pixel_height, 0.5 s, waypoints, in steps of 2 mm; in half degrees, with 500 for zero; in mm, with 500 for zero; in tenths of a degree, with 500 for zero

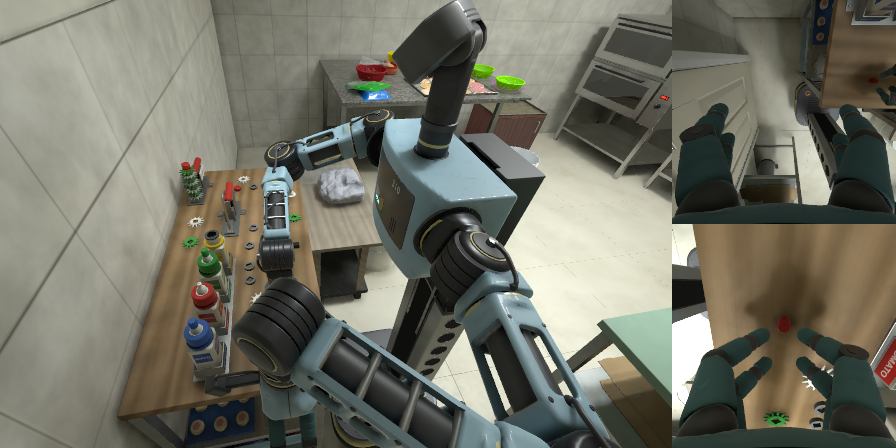R -104 722 456, 0 100 0, -95 0 -32, 27, tips 19 -22 131, 19 22 131, -19 22 131, -19 -22 131. L -41 489 154, 0 100 0, -18 0 98, 112, tips 19 66 131, 19 -66 131, -19 -66 131, -19 66 131. Base. Camera 1628, 3 66 75, 100 -5 0

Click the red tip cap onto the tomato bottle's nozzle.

R285316439500500500499t500500500i500500500m500500500r500500500 L291405570 B500500500
